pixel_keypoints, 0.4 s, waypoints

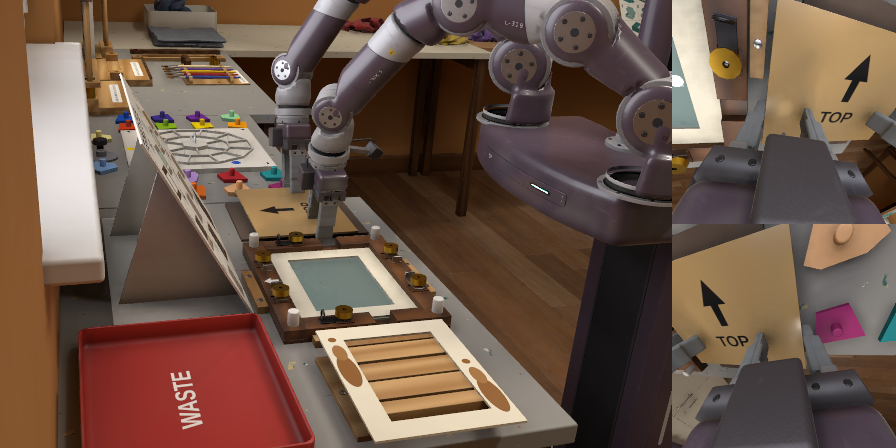R -84 -76 1562, 0 99 15, -30 -15 94, 51. L -28 -4 1397, -12 82 56, -27 -57 78, 52. Base. Camera 549, 6 -93 -37

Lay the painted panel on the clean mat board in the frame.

R458333490463428491456424487 L491385491479458491488490494 B500500500
